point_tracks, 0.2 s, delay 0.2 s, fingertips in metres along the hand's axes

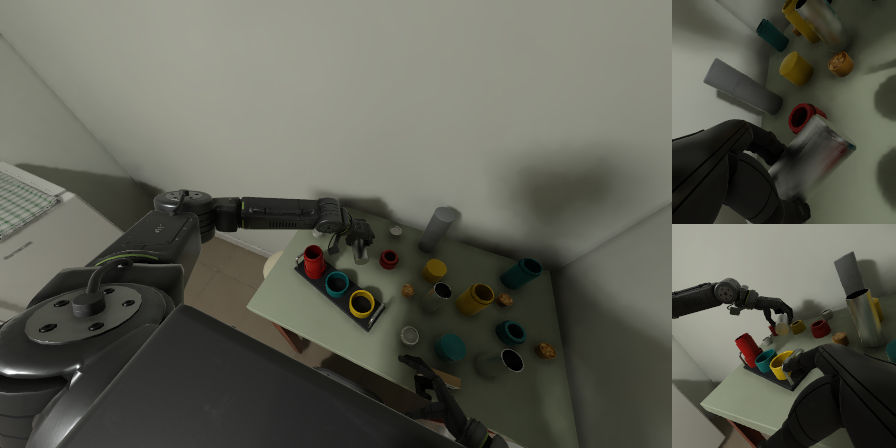R 139 338 467, -92 5 39, 21 -77 61, 81, tips 13 -11 103, 20 89 104, 5 90 105, -8 34 55, -18 33 50. L 71 60 710, -3 45 89, -99 9 -8, 36, tips 12 -13 104, 20 -61 105, 5 -62 105, -9 -35 47, -18 -35 43. Base. Head 23 52. Camera 678, 0 -62 -78
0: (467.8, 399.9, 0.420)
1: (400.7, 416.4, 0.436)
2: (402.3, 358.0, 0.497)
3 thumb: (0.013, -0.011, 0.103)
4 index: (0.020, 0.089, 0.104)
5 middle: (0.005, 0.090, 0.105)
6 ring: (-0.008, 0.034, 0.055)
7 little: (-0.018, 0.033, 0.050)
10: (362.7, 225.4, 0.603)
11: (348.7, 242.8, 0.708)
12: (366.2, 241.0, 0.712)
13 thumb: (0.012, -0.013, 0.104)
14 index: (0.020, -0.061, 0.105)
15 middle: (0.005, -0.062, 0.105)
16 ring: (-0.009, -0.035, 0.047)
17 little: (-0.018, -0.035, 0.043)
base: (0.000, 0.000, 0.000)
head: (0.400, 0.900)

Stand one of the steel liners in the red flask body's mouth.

0: (467.8, 400.1, 0.420)
1: (400.7, 416.6, 0.436)
2: (402.3, 358.1, 0.497)
3 thumb: (0.013, -0.010, 0.103)
10: (365.7, 226.5, 0.599)
11: (351.5, 246.3, 0.699)
12: (362.6, 240.9, 0.711)
13 thumb: (0.012, -0.038, 0.098)
14 index: (0.019, -0.049, 0.102)
15 middle: (0.004, -0.049, 0.101)
